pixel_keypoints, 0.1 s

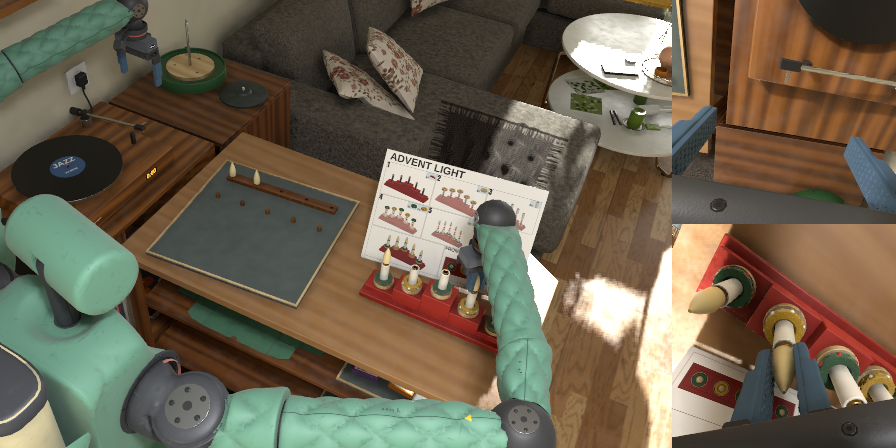R 327 142 1641, -6 73 69, -93 20 -30, 18. L -545 -417 1955, -6 73 68, -87 -37 32, 110. Camera 1361, 6 -73 -69

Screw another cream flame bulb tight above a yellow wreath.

R648535500643587499632590501 L300218500
